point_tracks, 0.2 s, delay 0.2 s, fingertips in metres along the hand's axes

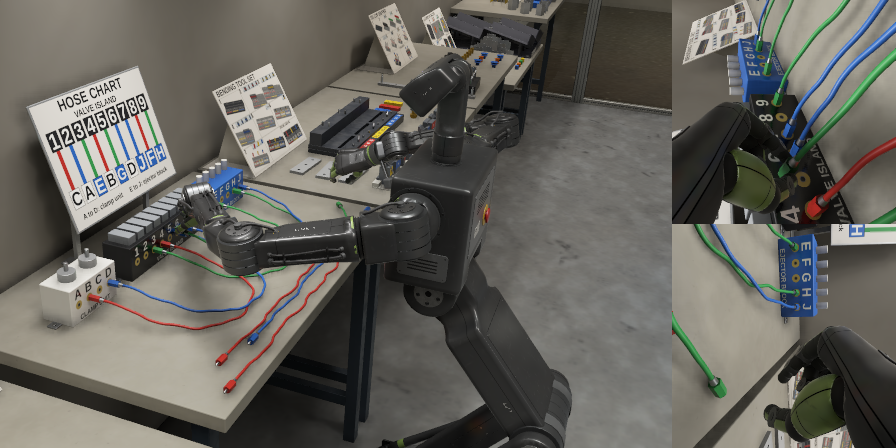R 16 -128 2284, -23 38 90, -97 -2 -24, 14, tips 15 26 125, 15 67 125, 6 44 74, -10 41 66, -21 39 59. L -388 14 1979, -63 55 55, -36 42 -83, 2, tips 12 -36 123, 16 -60 125, 7 -45 63, -10 -43 56, -22 -42 51. Base. Camera 1804, 5 -90 -43
0: (350.8, 160.6, 2.177)
1: (346.2, 179.3, 2.289)
2: (334.8, 178.8, 2.280)
3 thumb: (0.015, 0.026, 0.125)
4 index: (0.015, 0.067, 0.125)
5 middle: (0.006, 0.044, 0.074)
6 ring: (-0.010, 0.041, 0.066)
7 little: (-0.021, 0.039, 0.059)
10: (206.9, 201.6, 1.913)
11: (179.0, 230.3, 1.970)
12: (183.5, 226.6, 1.988)
13 thumb: (0.012, -0.036, 0.123)
14 index: (0.016, -0.060, 0.125)
15 middle: (0.007, -0.045, 0.063)
16 ring: (-0.010, -0.043, 0.056)
17 little: (-0.022, -0.042, 0.051)
base: (0.000, 0.000, 0.000)

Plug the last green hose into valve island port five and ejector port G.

0: (350.7, 163.6, 2.183)
1: (346.0, 183.2, 2.294)
2: (334.8, 182.7, 2.286)
5 middle: (0.006, 0.044, 0.073)
10: (206.9, 201.4, 1.913)
11: (179.2, 230.0, 1.970)
12: (183.3, 226.6, 1.987)
13 thumb: (0.013, -0.043, 0.121)
14 index: (0.017, -0.053, 0.122)
